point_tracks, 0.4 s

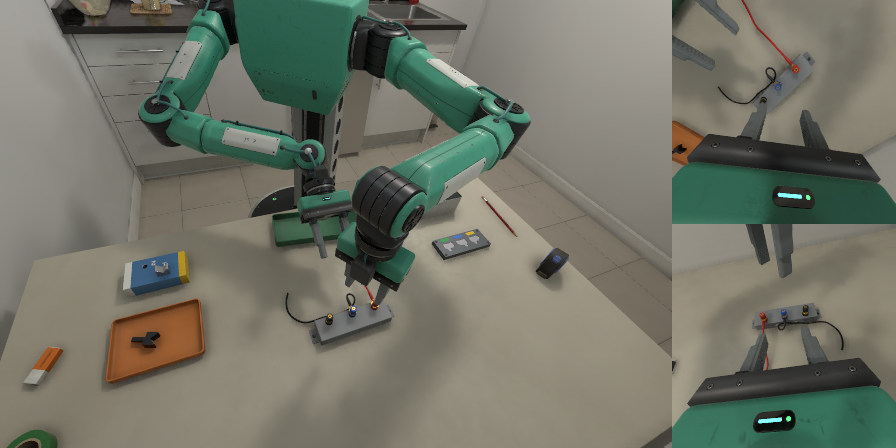R 1 54 642, 26 95 -16, -93 20 -32, 50. L 51 113 534, -7 68 73, 83 45 -34, 50. Camera 608, 9 -69 -72
0: (321.2, 195.4, 0.662)
1: (350.6, 244.6, 0.654)
2: (320.1, 252.1, 0.631)
10: (375.4, 244.4, 0.447)
11: (381.4, 297.5, 0.523)
12: (347.4, 277.0, 0.546)

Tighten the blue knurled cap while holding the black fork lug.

0: (320.9, 192.9, 0.658)
1: (350.1, 242.5, 0.653)
2: (319.7, 250.0, 0.630)
10: (375.2, 244.4, 0.447)
11: (381.2, 297.6, 0.523)
12: (347.3, 277.1, 0.546)
